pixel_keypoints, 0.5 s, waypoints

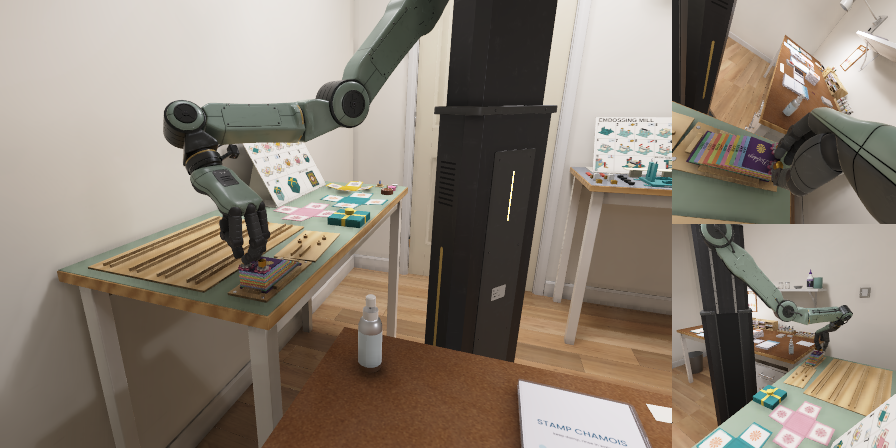R -172 52 724, 1 96 29, 79 18 -59, 16, tips 19 39 149, 31 74 150, 8 74 149, -14 48 80. Base. Camera 342, -1 -95 -30

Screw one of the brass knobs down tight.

R403451502399541497418546505t500499499i500500500m500501500r500500500 B500500500
